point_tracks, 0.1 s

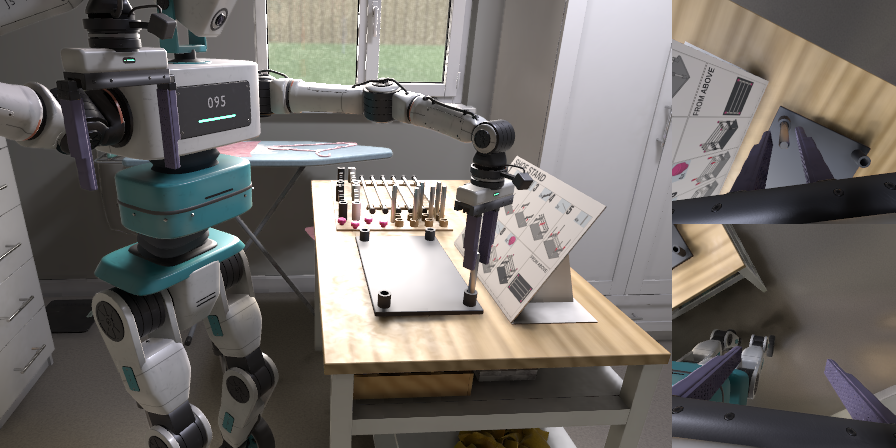R -294 -79 702, -2 93 36, -54 30 -79, 128. L 294 76 1011, -2 93 36, -79 21 -57, 36. Base. Camera 553, 2 -93 -36
0: (120.2, 83.0, 0.658)
1: (173.2, 158.8, 0.760)
2: (83.9, 180.3, 0.644)
10: (482.9, 205.0, 0.967)
11: (466.9, 262.7, 0.994)
12: (483.9, 255.9, 1.027)
base: (0.000, 0.000, 0.000)

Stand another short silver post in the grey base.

0: (120.0, 83.1, 0.659)
1: (173.1, 158.9, 0.760)
2: (83.8, 180.4, 0.644)
10: (482.7, 184.6, 0.965)
11: (466.6, 242.9, 0.992)
12: (483.9, 236.8, 1.024)
